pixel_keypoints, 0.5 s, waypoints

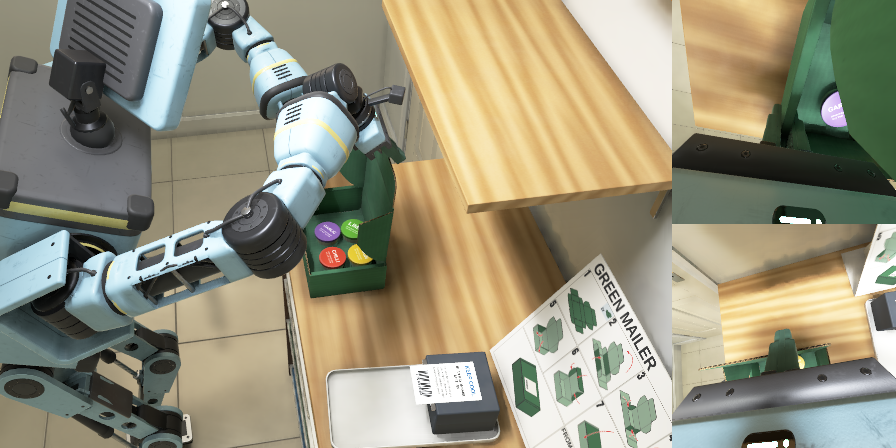R 114 -127 1332, 59 47 65, 17 72 -67, 0. L -52 -47 1609, 5 67 74, 17 73 -66, 9. Base. Camera 1188, 1 -68 -73

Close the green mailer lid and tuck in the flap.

R493360507530408507531419507 L472412502477474504475465501
